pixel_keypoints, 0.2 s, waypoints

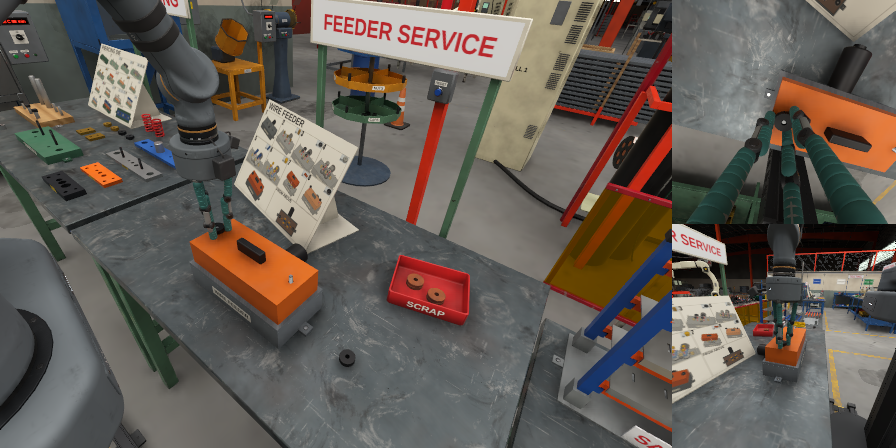R -255 6 686, -7 80 60, 92 -19 35, 27. Base. Camera 1385, 7 -80 -60

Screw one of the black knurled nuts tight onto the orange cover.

R371429499372500516389506484 B500500500
